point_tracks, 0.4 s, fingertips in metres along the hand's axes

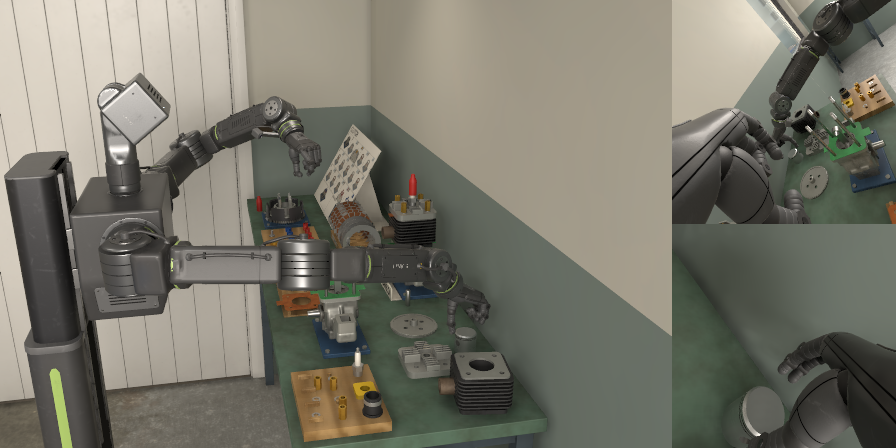R 281 215 1499, 9 92 37, 87 -25 41, 60, tips 13 3 105, 20 76 106, 5 75 105, -8 34 56, -18 33 50. L -75 -113 1695, 18 98 7, -50 3 86, 20, tips 14 -17 90, 14 -62 92, 5 -36 62, -8 -34 55, -18 -33 50. Base. Camera 776, -2 -94 -34
0: (463.8, 272.5, 1.455)
1: (450.4, 328.3, 1.482)
2: (479.8, 316.7, 1.516)
3 thumb: (0.013, 0.003, 0.105)
4 index: (0.020, 0.076, 0.106)
5 middle: (0.005, 0.075, 0.105)
6 ring: (-0.008, 0.034, 0.056)
7 little: (-0.018, 0.033, 0.050)
10: (295.6, 128.0, 1.686)
11: (300.7, 177.4, 1.712)
12: (308.3, 176.0, 1.678)
13 thumb: (0.014, -0.017, 0.090)
14 index: (0.014, -0.062, 0.092)
15 middle: (0.005, -0.036, 0.062)
16 ring: (-0.008, -0.034, 0.055)
17 little: (-0.018, -0.033, 0.050)
base: (0.000, 0.000, 0.000)

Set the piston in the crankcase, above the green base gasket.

0: (463.8, 281.2, 1.461)
1: (450.4, 336.6, 1.489)
2: (479.7, 324.8, 1.522)
4 index: (0.020, 0.075, 0.106)
10: (295.6, 128.0, 1.686)
11: (300.8, 177.4, 1.712)
12: (308.4, 176.0, 1.678)
14 index: (0.014, -0.062, 0.091)
